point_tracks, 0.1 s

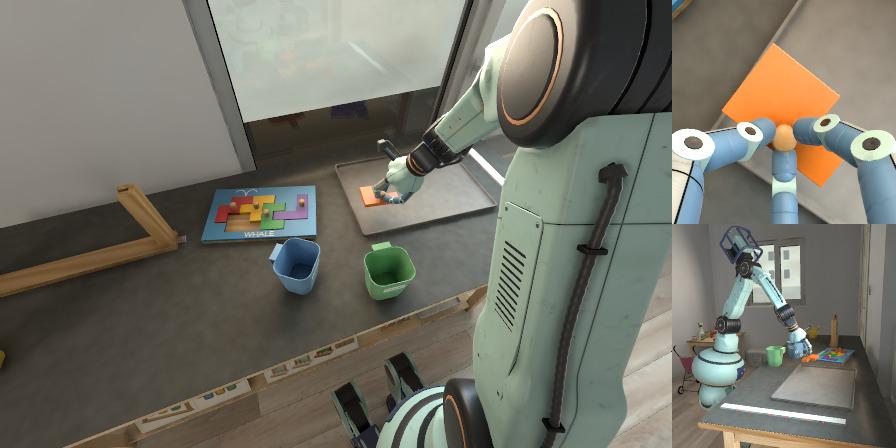R 131 -83 741, -34 32 88, 90 -15 40, 13, tips 0 -15 146, 13 8 146, -11 7 146. Base. Camera 636, 0 -62 -79
0: (408.0, 171.2, 0.635)
1: (377.7, 193.5, 0.734)
2: (387.8, 192.1, 0.748)
3: (0.000, -0.015, 0.146)
4: (0.013, 0.008, 0.146)
5: (-0.011, 0.007, 0.146)
base: (0.000, 0.000, 0.000)

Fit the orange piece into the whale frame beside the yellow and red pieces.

0: (381.2, 173.1, 0.629)
1: (356.7, 195.0, 0.731)
2: (363.2, 194.3, 0.739)
3: (0.000, -0.003, 0.140)
4: (0.000, -0.001, 0.138)
5: (0.002, -0.001, 0.138)
